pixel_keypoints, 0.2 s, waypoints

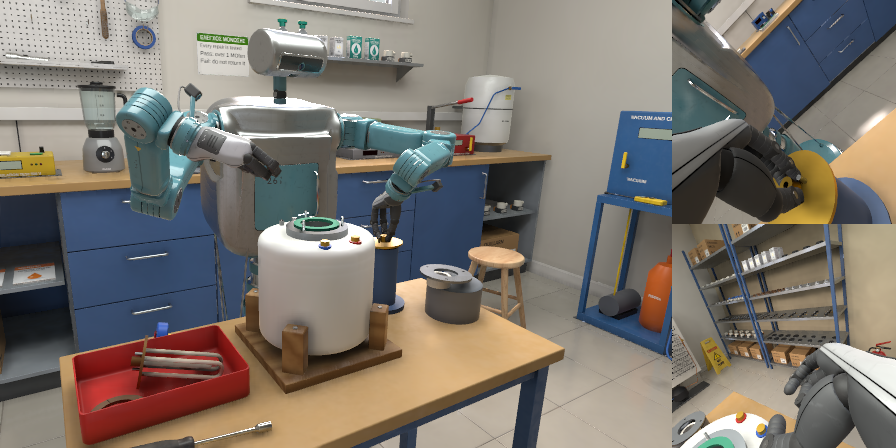R -121 -88 845, 55 42 72, 72 19 -67, 16, tips 17 25 106, 17 69 108, 6 44 74. L 129 31 1250, -2 97 26, 54 23 -81, 7, tips 16 -35 124, 24 -54 125, 7 -59 126. Base. Camera 1243, 3 -97 -26

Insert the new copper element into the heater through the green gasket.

R382369501426423499436426503t500500500i500500500m500499501 L551424491551493493547491489t502476490i497510495m499515493 B500499500
